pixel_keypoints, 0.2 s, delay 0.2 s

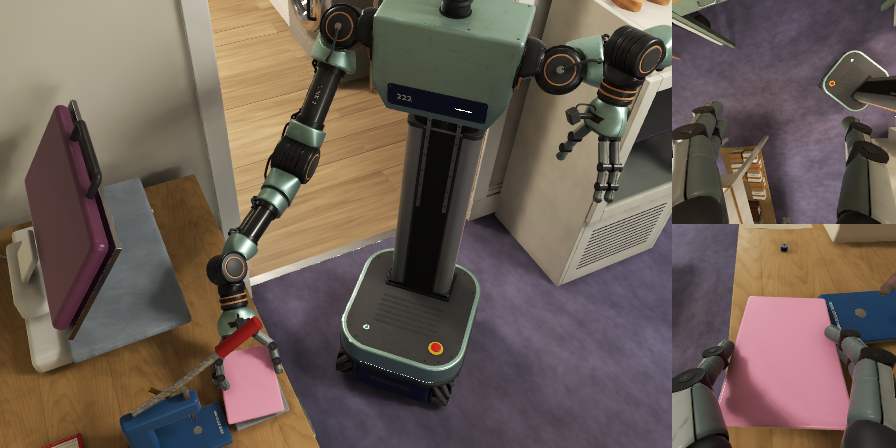R -189 327 1398, 21 98 -3, -94 19 -28, 107, tips 0 -65 145, 12 53 148, -12 67 145. L 459 -95 1203, -15 82 56, -23 -58 78, 126, tips 0 75 145, 12 -74 147, -12 -74 147. Camera 1301, 1 -68 -73

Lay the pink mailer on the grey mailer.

R402653511440723510388744512t500505501i500506499m500491502 L768334500
